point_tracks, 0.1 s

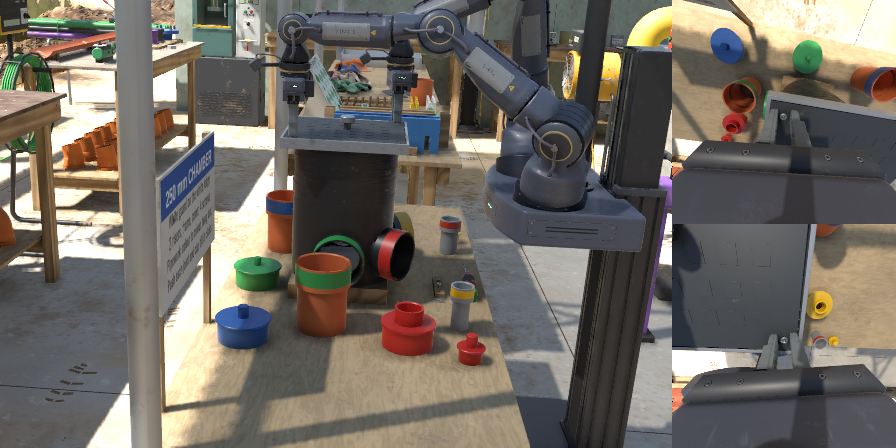R 153 -270 2023, -4 95 30, -7 -30 95, 17. L -97 -213 1810, -4 95 31, -3 -31 95, 17. Base. Camera 1420, 4 -95 -30
0: (398.5, 68.4, 1.987)
1: (396.5, 117.6, 2.005)
2: (394.4, 115.0, 2.041)
10: (293.4, 75.4, 1.774)
11: (292.3, 127.2, 1.828)
12: (291.9, 130.4, 1.793)
base: (0.000, 0.000, 0.000)

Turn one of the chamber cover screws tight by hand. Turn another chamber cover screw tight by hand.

0: (398.4, 68.6, 1.987)
1: (399.4, 117.8, 2.008)
2: (391.4, 115.3, 2.039)
10: (293.2, 75.2, 1.775)
11: (288.3, 127.2, 1.826)
12: (295.6, 130.2, 1.795)
